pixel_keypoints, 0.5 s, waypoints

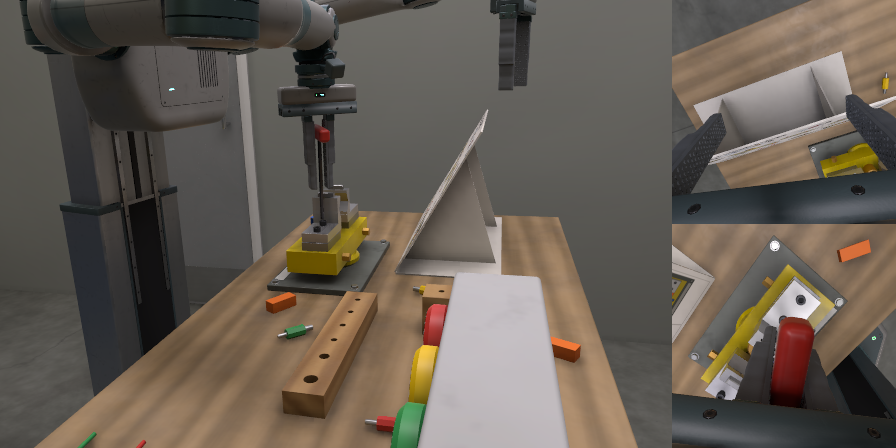R -27 -76 1013, 4 96 27, -97 10 -24, 17. L 330 -265 1056, 4 96 27, -46 26 -85, 128. Base. Camera 387, -4 -96 -27

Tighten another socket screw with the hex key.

R481333500484433505484436495 L678184500667290500682284500 B500500500
